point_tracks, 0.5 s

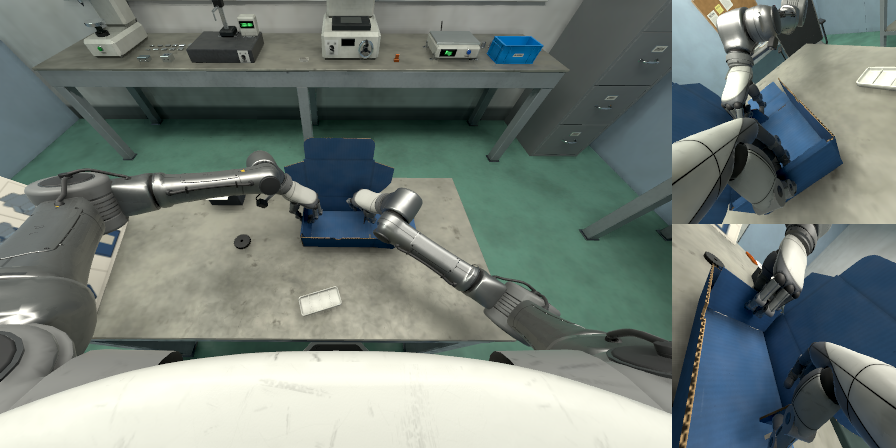R 86 -36 793, 2 33 95, -75 -62 23, 24, tips 15 20 122, 17 74 123, 6 47 80, -10 43 72. L -100 -18 763, -6 55 83, -100 -4 -5, 9, tips 16 -35 132, 25 -60 131, 7 -62 130, -11 -46 61. Base. Head 0 56. Camera 677, 0 -56 -83
0: (362.6, 198.2, 0.679)
1: (364.2, 216.6, 0.788)
2: (354.5, 208.9, 0.798)
3: (0.015, 0.020, 0.122)
4: (0.017, 0.074, 0.123)
5: (0.006, 0.047, 0.080)
6: (-0.010, 0.043, 0.072)
10: (303.6, 194.6, 0.663)
11: (301.2, 217.5, 0.762)
12: (309.8, 217.9, 0.764)
13: (0.016, -0.035, 0.132)
14: (0.025, -0.060, 0.131)
15: (0.007, -0.062, 0.130)
16: (-0.011, -0.046, 0.061)
base: (0.000, 0.000, 0.000)
head: (0.001, 0.978)

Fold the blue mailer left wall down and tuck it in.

0: (358.8, 185.8, 0.618)
1: (360.9, 209.0, 0.724)
2: (351.1, 200.3, 0.736)
4: (0.017, 0.073, 0.124)
6: (-0.010, 0.044, 0.072)
10: (303.9, 198.9, 0.680)
11: (302.5, 221.2, 0.778)
12: (308.3, 221.5, 0.780)
13: (0.021, -0.074, 0.113)
14: (0.023, -0.049, 0.127)
15: (0.006, -0.051, 0.127)
base: (0.000, 0.000, 0.001)
